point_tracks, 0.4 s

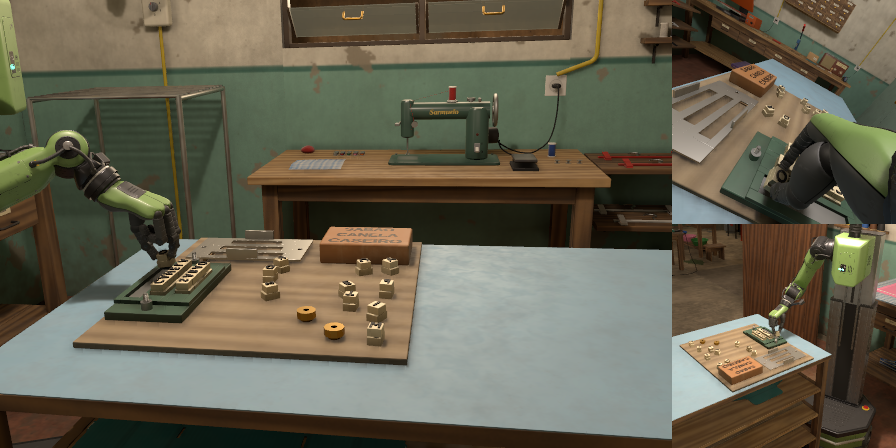R -300 47 1121, 19 91 36, 97 -11 -24, 8, tips 15 30 124, 15 62 126, 6 43 71, -10 40 63. Base. Camera 407, -3 -96 -27
0: (141.3, 185.5, 1.078)
1: (154.7, 250.9, 1.124)
2: (169.0, 249.4, 1.117)
3: (0.015, 0.030, 0.124)
4: (0.015, 0.062, 0.126)
5: (0.006, 0.043, 0.071)
6: (-0.010, 0.040, 0.063)
base: (0.000, 0.000, 0.000)

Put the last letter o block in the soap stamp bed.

0: (139.9, 191.0, 1.079)
1: (155.8, 255.1, 1.127)
2: (166.2, 254.1, 1.123)
3: (0.015, 0.034, 0.124)
4: (0.015, 0.060, 0.125)
